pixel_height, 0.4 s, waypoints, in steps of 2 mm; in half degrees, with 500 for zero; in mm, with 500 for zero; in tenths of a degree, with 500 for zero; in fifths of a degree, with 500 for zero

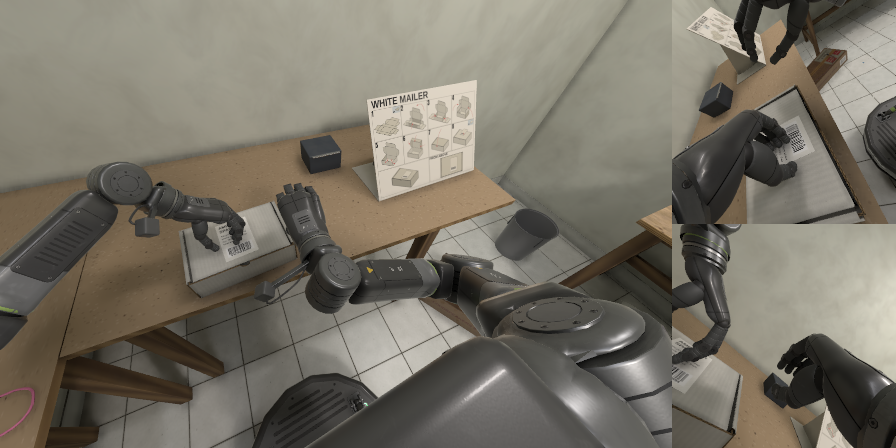R -87 389 361, -22 64 73, -34 -75 56, 24, tips 15 27 125, 21 66 126, 4 67 126, -13 67 122, -27 69 109. L -243 469 326, 2 99 -10, -84 -4 -54, 30, tips 15 -25 124, 21 -70 125, 4 -71 124, -12 -70 121, -28 -72 110. Base. Head -27 46. Camera 1339, 3 77 64, 100 -3 0

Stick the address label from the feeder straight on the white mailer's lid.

R289209474500500500501t500499500i500500500m500500500r500500500l500500500 L226249439503500504499t500500500i500500500m500502501r500500501l500500500 B500500500
